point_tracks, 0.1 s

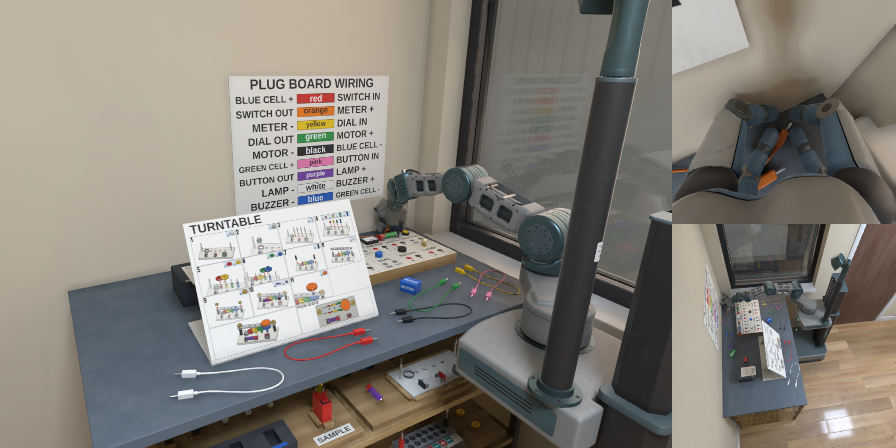R 192 -3 1779, -5 41 91, 73 63 -25, 28, tips 0 -23 157, 23 0 157, 0 24 158, -24 0 158. Base. Camera 610, 2 -94 -33
0: (392.4, 207.7, 1.670)
1: (382.2, 218.1, 1.785)
2: (392.1, 226.3, 1.773)
3: (0.000, -0.023, 0.157)
4: (0.023, 0.000, 0.157)
5: (0.000, 0.024, 0.158)
6: (-0.024, 0.000, 0.158)
base: (0.000, 0.000, 0.000)

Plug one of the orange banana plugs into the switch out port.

0: (398.4, 206.4, 1.680)
1: (384.2, 217.9, 1.789)
2: (394.4, 225.5, 1.782)
3: (0.000, -0.024, 0.157)
5: (0.000, 0.023, 0.158)
